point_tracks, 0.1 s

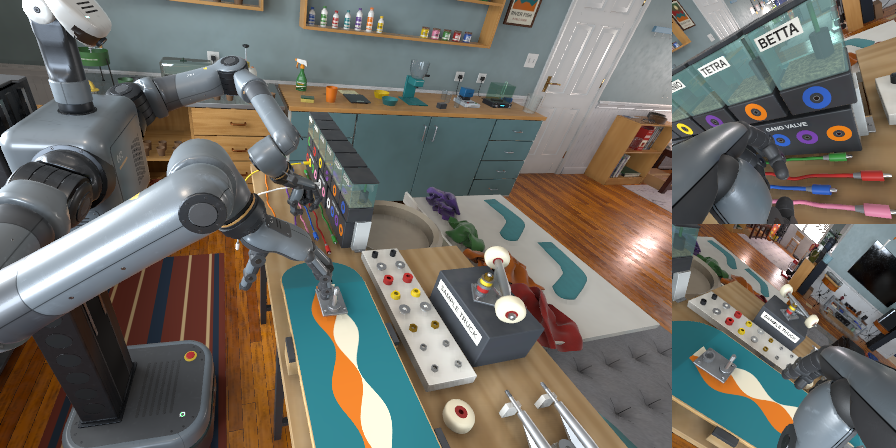R -82 90 554, -12 82 56, 97 -2 24, 96, tips 17 -13 122, 29 106 123, 6 107 125, -18 107 121. L -89 -33 1010, 0 87 49, -66 37 -65, 8, tips 17 -29 108, 25 -63 109, 6 -44 75, -13 -40 67. Base. Camera 1570, 12 -82 -56
0: (286.8, 216.7, 0.488)
1: (245.8, 281.8, 0.540)
2: (319.3, 277.4, 0.568)
3: (0.017, -0.013, 0.122)
4: (0.029, 0.106, 0.123)
5: (0.006, 0.107, 0.125)
6: (-0.018, 0.107, 0.121)
10: (302.2, 172.5, 0.951)
11: (300.7, 213.2, 1.001)
12: (307.6, 209.8, 1.019)
13: (0.017, -0.029, 0.108)
14: (0.025, -0.063, 0.109)
15: (0.006, -0.044, 0.075)
16: (-0.013, -0.040, 0.067)
base: (0.000, 0.000, 0.000)

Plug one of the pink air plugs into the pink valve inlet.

0: (287.0, 216.8, 0.488)
1: (245.9, 281.8, 0.541)
2: (319.4, 277.5, 0.569)
10: (309.5, 186.2, 0.943)
11: (305.3, 225.8, 0.996)
12: (313.0, 222.9, 1.012)
14: (0.025, -0.064, 0.109)
16: (-0.013, -0.041, 0.067)
